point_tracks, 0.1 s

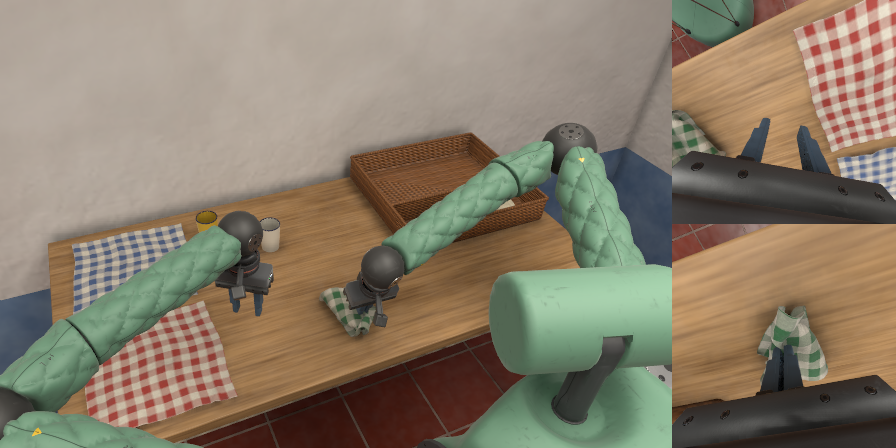R 63 198 1298, -15 53 84, -93 20 -30, 3. L -191 180 1192, -3 78 63, -98 -15 13, 39. Base. Camera 1019, 4 -78 -63
0: (372.5, 285.1, 1.198)
1: (366.1, 306.0, 1.302)
2: (357.2, 308.4, 1.295)
10: (242.3, 266.0, 1.116)
11: (233.5, 304.3, 1.196)
12: (259.6, 308.8, 1.188)
base: (0.000, 0.000, 0.000)

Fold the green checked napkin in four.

0: (375.4, 295.9, 1.192)
1: (368.0, 313.6, 1.299)
2: (359.3, 316.0, 1.292)
10: (242.4, 266.0, 1.116)
11: (233.5, 304.3, 1.195)
12: (259.6, 308.8, 1.188)
